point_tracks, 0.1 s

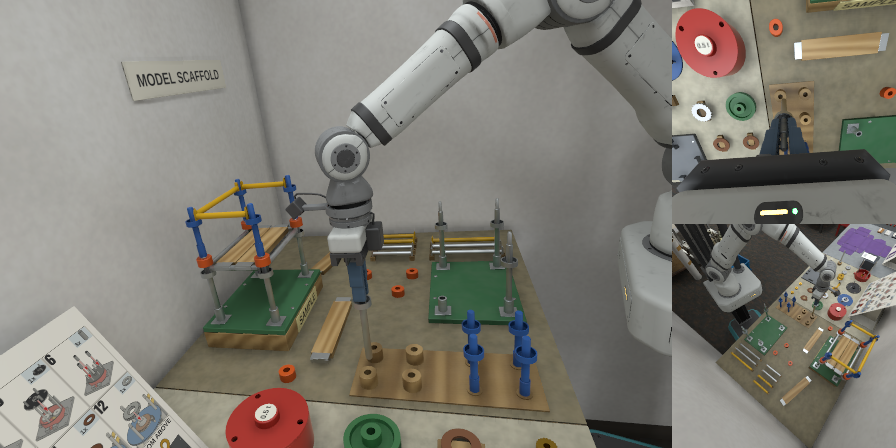R 39 107 646, 14 92 35, 24 -38 89, 11. Base. Camera 1317, -14 -93 -35
0: (349.8, 220.4, 0.603)
1: (357.5, 294.7, 0.632)
2: (361.1, 284.5, 0.659)
base: (0.000, 0.000, 0.000)

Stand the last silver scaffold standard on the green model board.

0: (365.0, 194.3, 0.618)
1: (372.5, 266.3, 0.652)
2: (374.4, 260.6, 0.670)
